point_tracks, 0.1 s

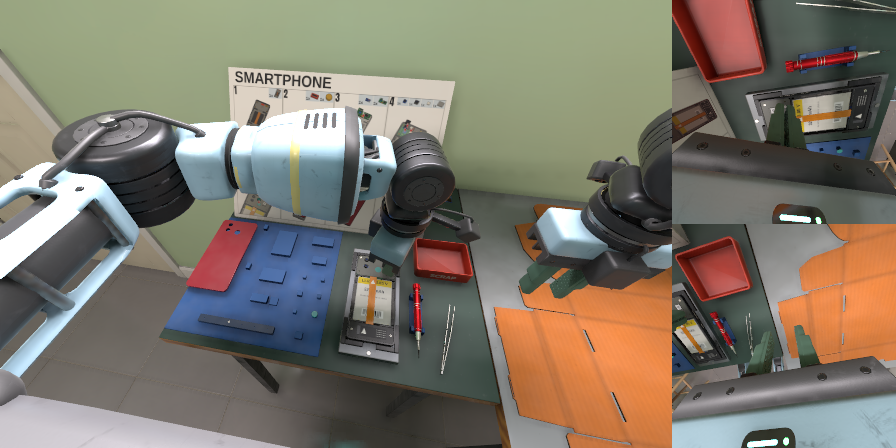R 283 84 356, 0 66 75, 99 12 -11, 30. L 96 76 465, 0 66 75, -52 64 -56, 3. Base. Head 9 49. Camera 441, 0 -66 -75
0: (614.7, 227.8, 0.266)
1: (524.0, 281.9, 0.359)
2: (563.4, 287.4, 0.353)
10: (402.2, 220.9, 0.375)
11: (386.5, 270.8, 0.459)
12: (391.7, 261.4, 0.471)
base: (0.000, 0.000, 0.000)
head: (0.152, 0.849)

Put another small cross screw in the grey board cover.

0: (614.9, 227.9, 0.266)
1: (524.2, 282.0, 0.359)
2: (563.6, 287.6, 0.353)
10: (401.7, 223.6, 0.379)
11: (386.1, 272.9, 0.463)
12: (391.8, 262.8, 0.477)
